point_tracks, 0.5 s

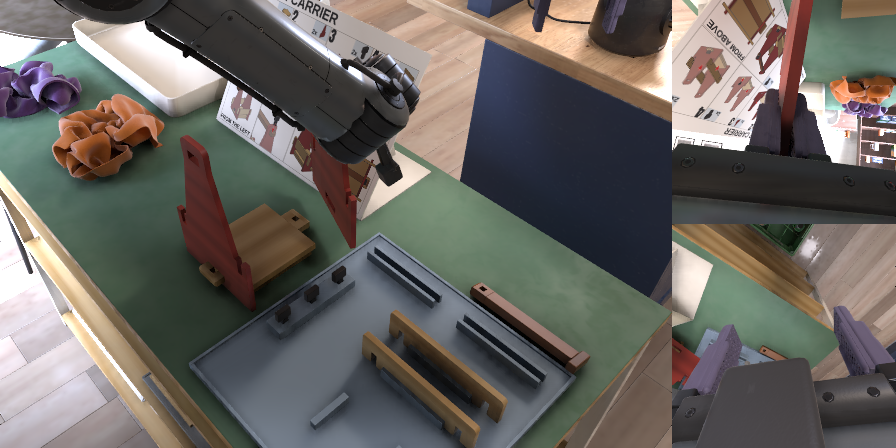R 356 -303 941, 0 71 70, 100 3 -3, 94. L -3 -139 899, -25 2 97, -93 25 -25, 13. Base. Camera 1628, 0 -71 -70
0: (596.2, -62.2, 0.857)
1: (534.5, 19.7, 0.943)
2: (611.5, 21.1, 0.939)
10: (356.9, 108.9, 0.783)
11: (322.0, 128.2, 0.895)
12: (343.6, 123.2, 0.903)
base: (0.000, 0.000, 0.000)

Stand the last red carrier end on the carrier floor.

0: (596.2, -62.3, 0.857)
1: (534.5, 19.6, 0.943)
2: (611.5, 21.1, 0.939)
10: (345.6, 99.7, 0.837)
11: (300.1, 126.2, 0.936)
12: (310.2, 120.7, 0.946)
